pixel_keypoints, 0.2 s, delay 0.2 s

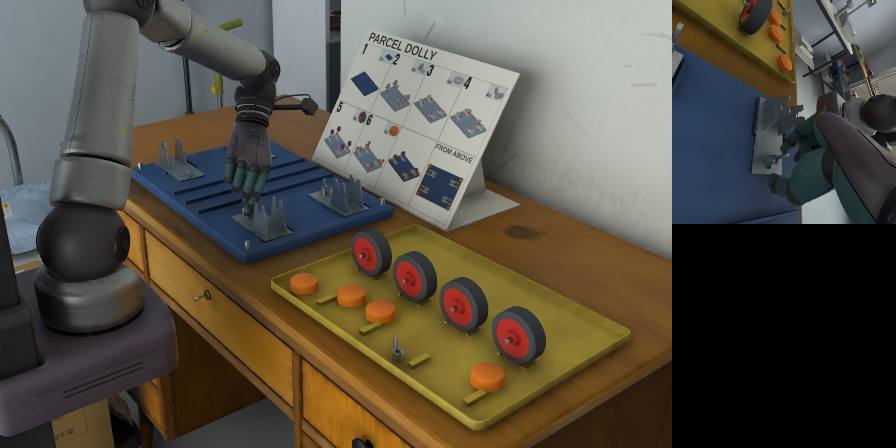R -155 -39 1453, -26 89 38, 20 43 -88, 18, tips 15 24 124, 15 71 125, 7 44 74, -10 40 66, -22 39 59. Base. Camera 661, 0 -90 -44

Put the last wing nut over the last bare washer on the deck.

R427357494412447492413458496t500500500i500499500r500500499l500500500 B500500500
